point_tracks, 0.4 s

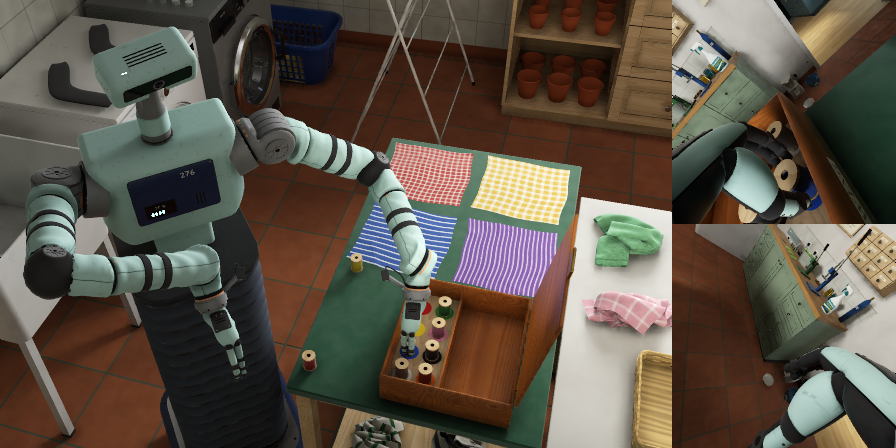R -210 269 1581, 5 72 69, 39 63 -67, 81, tips 13 -10 103, 18 89 104, 3 90 105. L 171 280 1825, 5 72 70, 13 -69 71, 36, tips 13 -15 105, 18 -64 105, 3 -64 106. Base. Camera 1550, -5 -72 -69
0: (224.0, 316.9, 1.497)
1: (225.4, 336.1, 1.615)
2: (240.1, 372.4, 1.547)
3: (0.013, -0.010, 0.103)
4: (0.018, 0.089, 0.104)
5: (0.003, 0.090, 0.105)
10: (408.2, 308.6, 1.741)
11: (408.1, 331.6, 1.845)
12: (406.5, 350.6, 1.805)
13: (0.013, -0.015, 0.105)
14: (0.018, -0.064, 0.105)
15: (0.003, -0.064, 0.106)
base: (0.000, 0.000, 0.000)

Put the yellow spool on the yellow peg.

0: (223.8, 316.8, 1.497)
1: (225.4, 336.0, 1.615)
2: (240.1, 372.4, 1.547)
10: (408.1, 306.9, 1.738)
11: (408.1, 329.2, 1.843)
12: (406.3, 349.9, 1.800)
13: (0.013, -0.012, 0.105)
14: (0.017, -0.067, 0.105)
15: (0.003, -0.066, 0.105)
